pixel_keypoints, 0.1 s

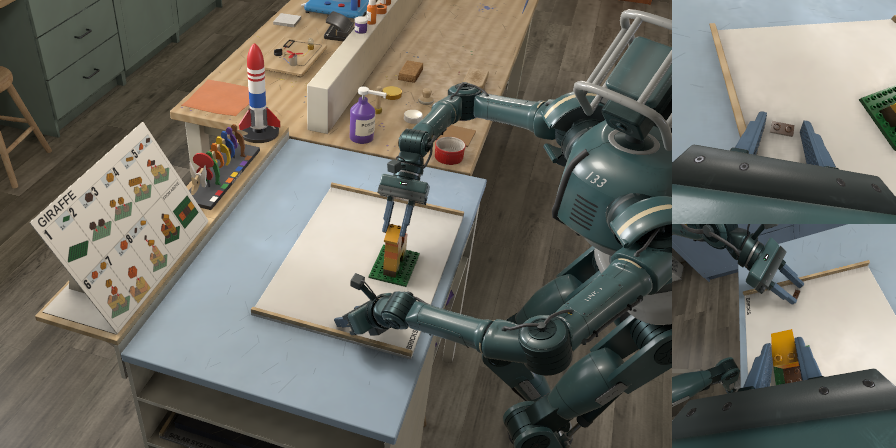R 135 13 1723, -23 97 -6, -95 -21 25, 31. L 31 207 1671, -47 16 87, 78 -38 50, 48. Base. Camera 1221, 2 -79 -62

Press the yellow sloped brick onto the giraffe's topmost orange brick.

R569432500572511499544502501 L540630500517632494508640506 B500500500
